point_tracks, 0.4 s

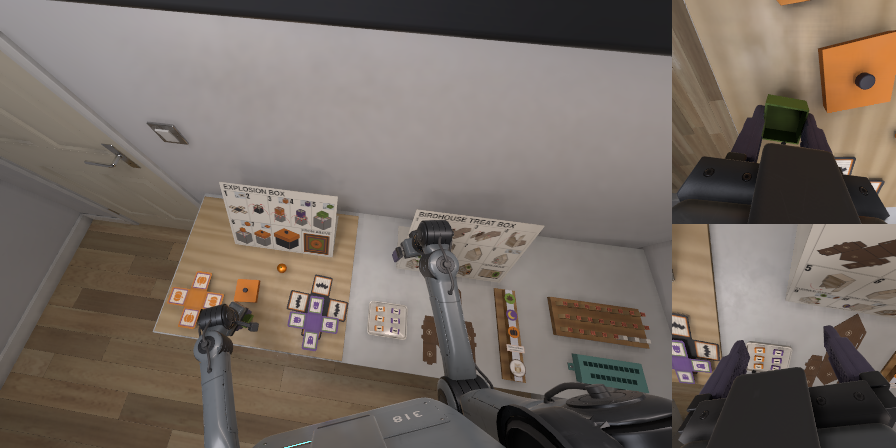R 247 100 805, 0 36 93, 98 -19 7, 94. L -336 341 876, 0 36 93, 45 -83 32, 46. Base. Camera 1013, 0 -36 -93
0: (421.4, 242.9, 0.693)
1: (392.9, 256.7, 0.801)
2: (425.8, 249.9, 0.809)
10: (228.3, 317.6, 0.764)
11: (247.0, 308.9, 0.887)
12: (236.7, 326.4, 0.865)
base: (0.000, 0.000, 0.000)

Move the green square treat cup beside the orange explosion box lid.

0: (421.3, 242.9, 0.693)
1: (392.8, 256.6, 0.801)
2: (425.7, 249.8, 0.809)
10: (215.9, 292.4, 0.781)
11: (235.4, 288.5, 0.902)
12: (226.3, 302.9, 0.883)
